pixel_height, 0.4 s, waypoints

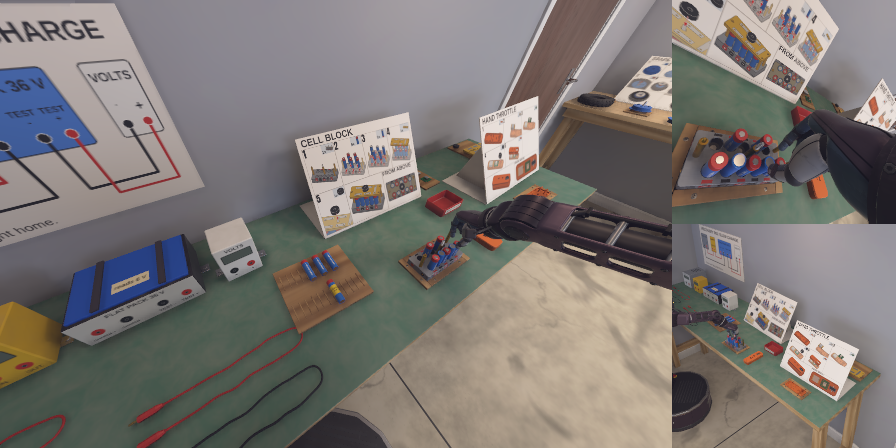R 306 428 382, 0 100 5, -3 -5 100, 12, tips 13 23 105, 13 56 106, 6 37 60, -8 34 55, -18 33 48. Base. Camera 527, 0 70 72, 100 0 0

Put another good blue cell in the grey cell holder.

R431237117502455485499t500500500i500500500m500500501r500500500l500500501 B500500500
